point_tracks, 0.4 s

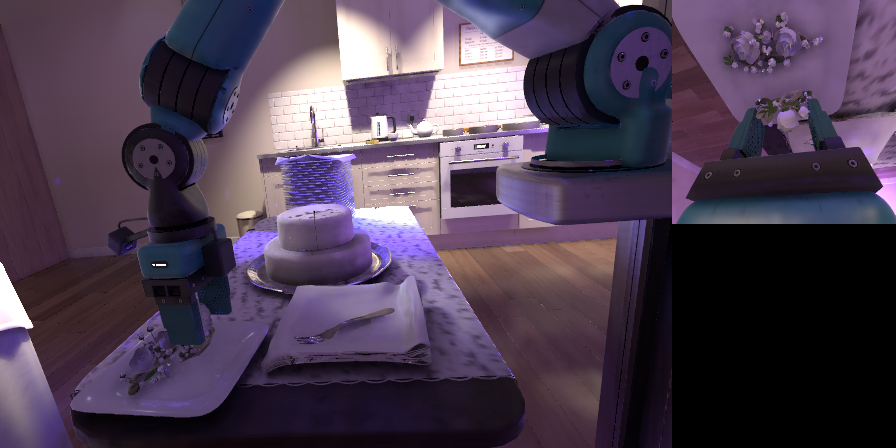R -159 111 419, 9 96 25, 17 -26 95, 55. Camera 266, -9 -96 -25
0: (180.2, 218.9, 0.389)
1: (182.5, 334.5, 0.383)
2: (216.2, 301.9, 0.454)

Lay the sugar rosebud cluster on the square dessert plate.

0: (184.1, 237.7, 0.395)
1: (186.5, 351.7, 0.389)
2: (218.8, 317.2, 0.460)
